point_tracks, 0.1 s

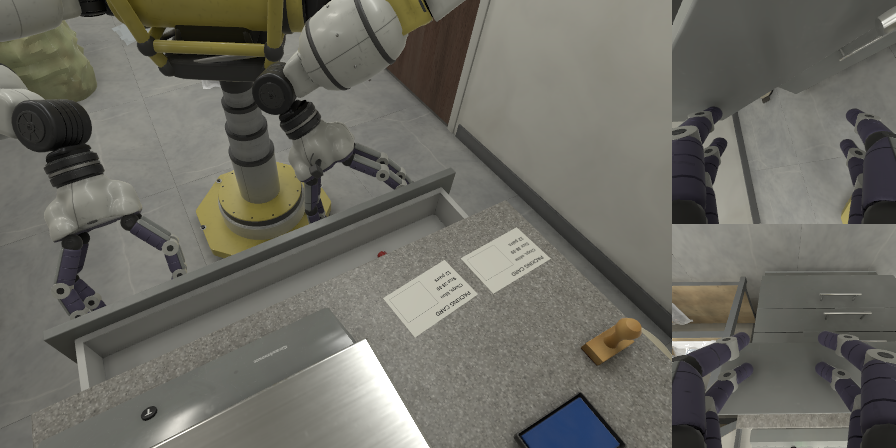R -371 143 772, 32 92 23, 88 -37 29, 113, tips 29 -69 235, 29 70 234, -29 69 234, -29 -69 234. L 66 -33 976, 54 71 44, -83 41 37, 202, tips 29 117 235, 29 -117 235, -29 -117 235, -29 117 234. Camera 1439, -1 -62 -79
0: (109.2, 240.8, 0.744)
1: (100.3, 314.4, 0.753)
2: (172.7, 284.2, 0.791)
3: (0.029, -0.069, 0.235)
4: (0.029, 0.070, 0.234)
5: (-0.029, 0.069, 0.234)
6: (-0.029, -0.069, 0.234)
10: (335.1, 170.1, 0.923)
11: (324.1, 228.0, 1.016)
12: (404.4, 188.5, 0.935)
13: (0.029, 0.117, 0.235)
14: (0.029, -0.117, 0.235)
15: (-0.029, -0.117, 0.235)
16: (-0.029, 0.117, 0.234)

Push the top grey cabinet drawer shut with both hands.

0: (109.3, 242.6, 0.742)
1: (100.3, 316.6, 0.750)
2: (173.2, 285.9, 0.789)
3: (0.029, -0.070, 0.235)
5: (-0.029, 0.070, 0.234)
6: (-0.029, -0.070, 0.234)
10: (336.0, 171.0, 0.922)
11: (324.9, 229.0, 1.015)
12: (405.4, 189.6, 0.933)
14: (0.029, -0.117, 0.234)
15: (-0.029, -0.117, 0.234)
